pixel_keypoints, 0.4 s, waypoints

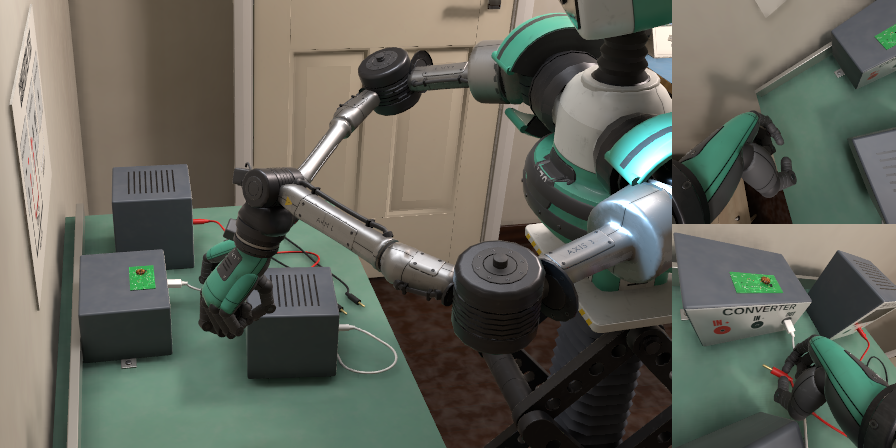R -192 134 1587, -6 95 29, -83 -21 52, 0, tips 18 36 106, 19 56 108, 6 45 63, -10 42 56, -22 41 51. L -122 142 1278, 27 76 58, 88 -45 17, 10, tips 17 -29 107, 17 -65 108, 7 -44 74, -10 -40 66, -21 -39 60. Base. Camera 1710, 5 -87 -49

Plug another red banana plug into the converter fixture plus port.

R382514504387619490378616495t500504498i501495497m500500501r500501499l500500499 L381556500422644500399661500t500500500i500500500m500500499r500500500l501500499 B500500500
